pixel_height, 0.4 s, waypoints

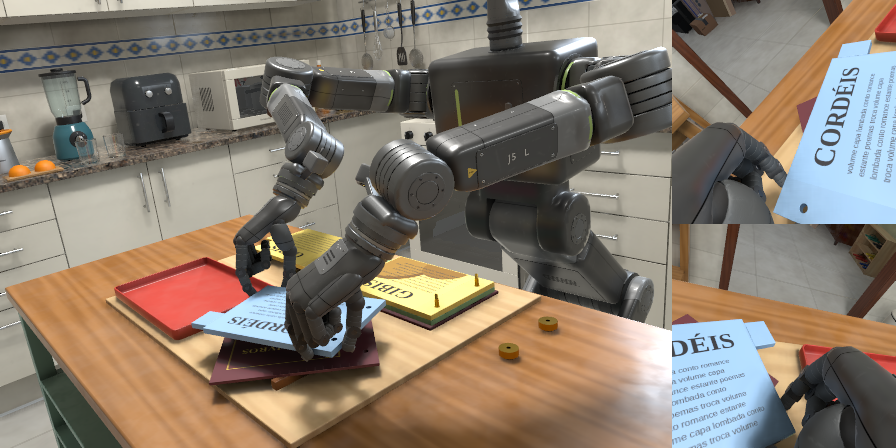R -139 329 809, 5 97 -25, -97 -1 -23, 20, tips 14 23 124, 15 71 125, 7 44 66, -10 41 59, -21 40 54. L -50 329 614, -4 99 13, 97 1 23, 21, tips 14 -21 125, 15 -70 126, 6 -44 66, -10 -41 59, -22 -41 54. Base. Camera 395, -3 29 96, 99 12 0

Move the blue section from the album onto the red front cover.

R269307036499499500485t504505499i501494499m500500500r500500501l500500500 L325369036500500501485t503493499i501506499m500501500r500500500l500500501 B500500500
